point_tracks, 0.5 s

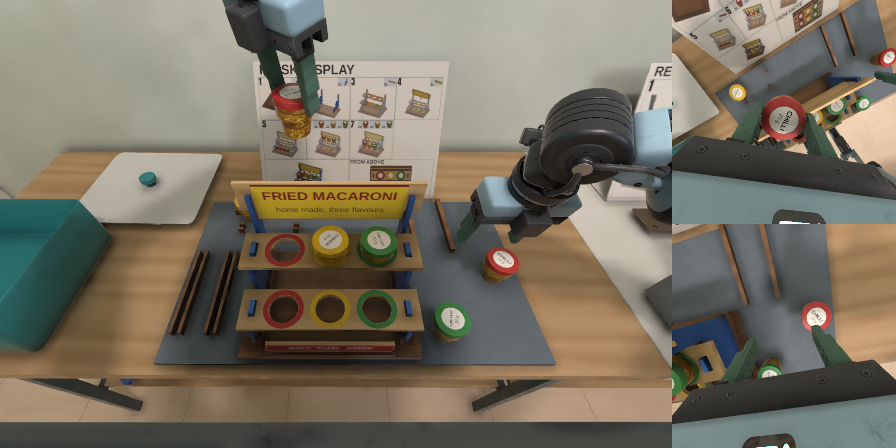R 248 18 471, 0 50 87, 100 0 0, 74. L -55 -171 386, 11 53 84, 73 53 -43, 55. Base. Head 0 50. Camera 520, 0 -64 -77
0: (531.7, 189.5, 0.367)
1: (459.1, 233.9, 0.472)
2: (517.6, 234.0, 0.471)
10: (264.6, -16.8, 0.285)
11: (313.1, 103.8, 0.370)
12: (274.9, 84.5, 0.403)
base: (0.000, 0.000, 0.000)
head: (0.000, 0.873)

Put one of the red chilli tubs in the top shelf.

0: (553.8, 212.5, 0.408)
1: (482.7, 248.6, 0.513)
2: (536.6, 248.8, 0.512)
10: (216.6, 10.1, 0.218)
11: (287.4, 140.9, 0.313)
12: (236.7, 127.2, 0.329)
head: (0.001, 0.873)
